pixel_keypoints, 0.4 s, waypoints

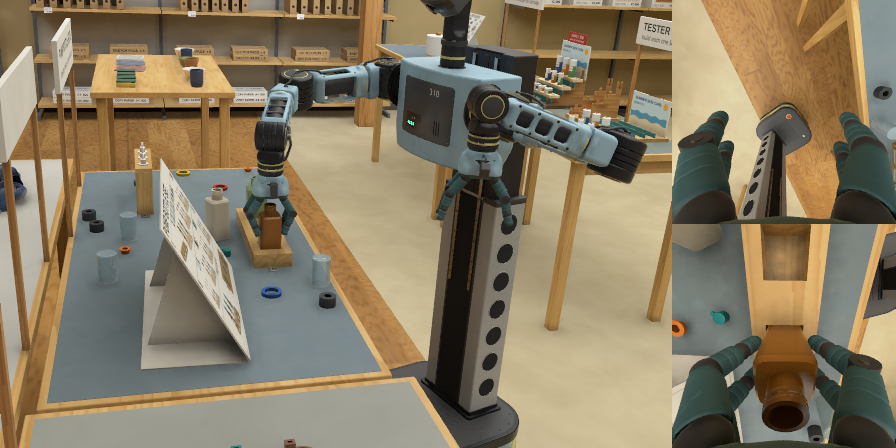R -157 8 1789, -5 93 36, 96 -5 27, 47, tips 19 -30 131, 19 33 131, -19 32 131, -19 -31 131. L 274 -20 1503, -5 94 35, -99 -8 8, 112, tips 19 66 131, 19 -66 131, -19 -66 131, -19 66 131. Base. Camera 728, 5 -93 -35

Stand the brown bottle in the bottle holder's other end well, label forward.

R434432500415506499451503502t500489500i500508500m500509500r500489500 L643396500603479500670487500
